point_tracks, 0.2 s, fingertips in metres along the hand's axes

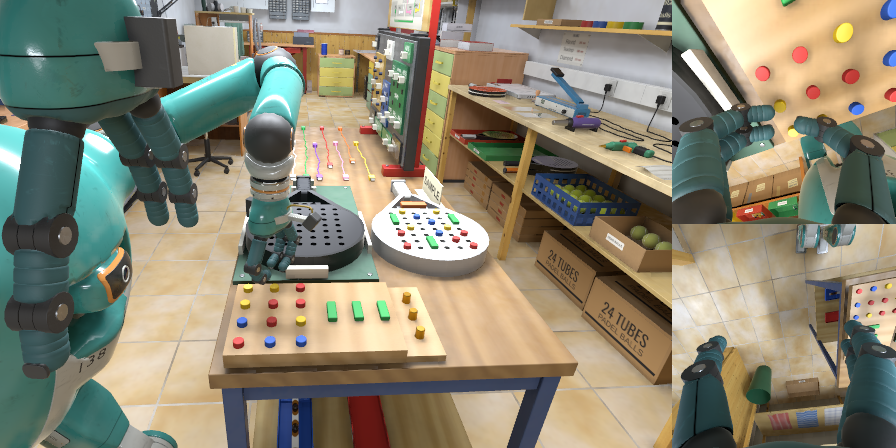R -128 20 256, -4 90 44, 4 -44 90, 126, tips 0 -75 146, 12 74 147, -12 74 147. L -108 85 713, -5 89 45, -39 40 -83, 18, tips 0 19 129, 12 -17 131, -12 -17 131. Base. Camera 445, 4 -90 -44
0: (78.9, 40.9, 0.203)
1: (44.8, 338.2, 0.190)
2: (171.0, 206.9, 0.321)
3 thumb: (0.000, -0.075, 0.146)
4 index: (0.012, 0.074, 0.147)
5 middle: (-0.012, 0.074, 0.147)
10: (269.7, 209.0, 0.659)
11: (265.1, 279.0, 0.697)
12: (276.9, 267.7, 0.729)
13 thumb: (0.000, 0.019, 0.129)
14 index: (0.012, -0.017, 0.131)
15 middle: (-0.012, -0.017, 0.131)
base: (0.000, 0.000, 0.000)

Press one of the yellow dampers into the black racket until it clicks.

0: (78.6, 41.6, 0.203)
1: (44.3, 338.8, 0.190)
2: (170.7, 207.3, 0.321)
10: (269.2, 216.9, 0.666)
11: (264.8, 286.1, 0.703)
12: (277.2, 274.7, 0.735)
14 index: (0.012, -0.018, 0.131)
15 middle: (-0.012, -0.018, 0.131)
